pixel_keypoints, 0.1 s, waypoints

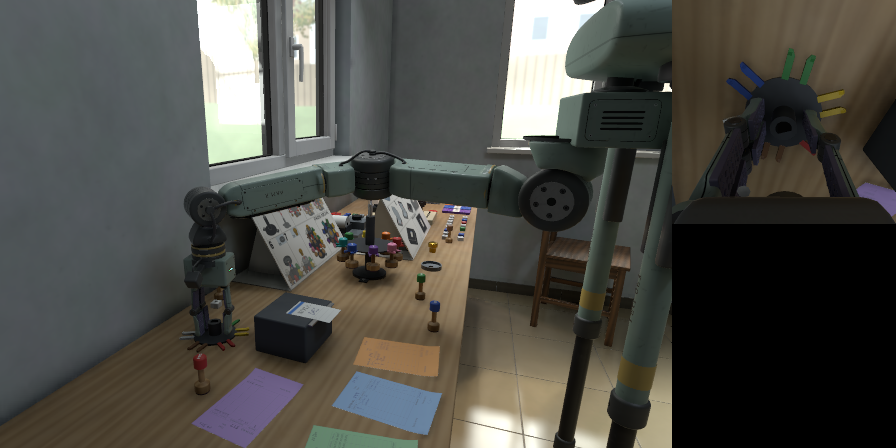R -248 204 844, 0 97 25, 99 3 -12, 40. Base. Camera 436, 0 -97 -25

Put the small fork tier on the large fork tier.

R374565500374647497384647503 B500500500
